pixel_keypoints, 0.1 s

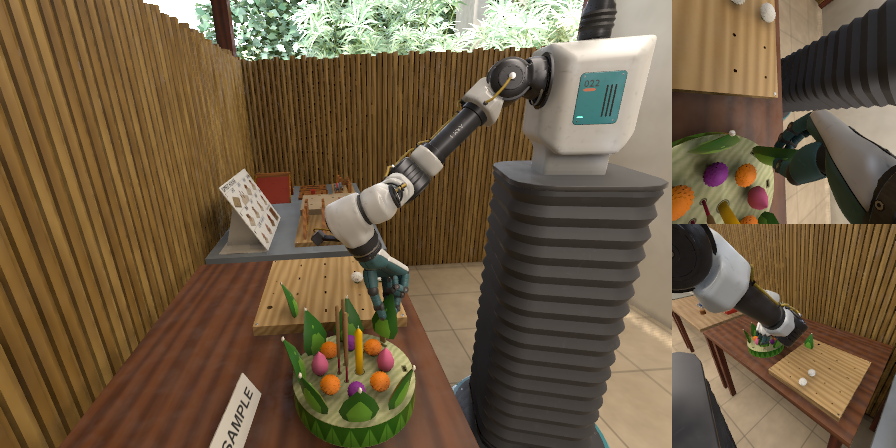R 103 182 678, 11 99 -10, 67 -1 74, 9, tips 15 35 124, 24 59 125, 6 59 125, -11 43 56, -22 42 51. Base. Camera 493, -4 -94 -33

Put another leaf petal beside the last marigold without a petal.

R541544502545632507551629497t500511496i499495498m500493497r500500500l500500500 B500500500
